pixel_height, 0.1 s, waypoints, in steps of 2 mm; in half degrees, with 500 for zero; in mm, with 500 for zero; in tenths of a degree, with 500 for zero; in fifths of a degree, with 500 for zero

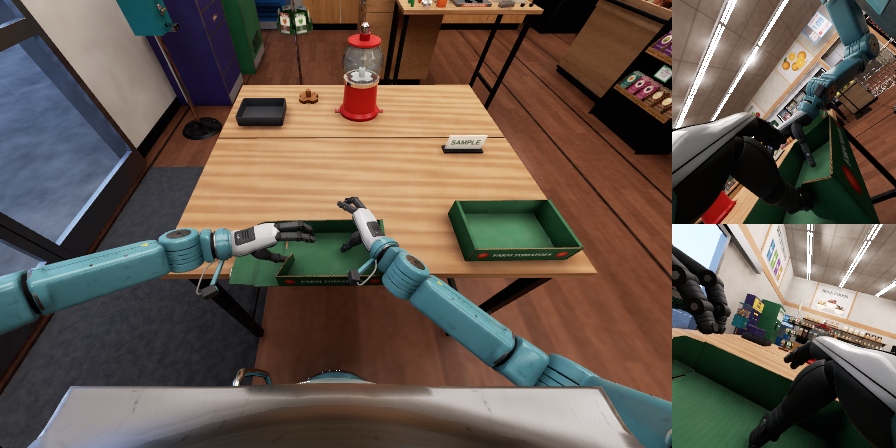R 20 516 370, -49 74 46, -3 -55 84, 96, tips 16 -12 123, 21 106 124, 4 107 125. L -92 486 287, 64 74 20, -71 67 -22, 79, tips 15 0 125, 21 -94 126, 4 -94 125. Base. Head 0 54. Camera 1423, 0 81 59, 100 0 0

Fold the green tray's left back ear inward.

R342228448502501500500t494485493i500500500m500500500 L277247468500478500501t500500500i500500499m500499500 B500500500 E498500
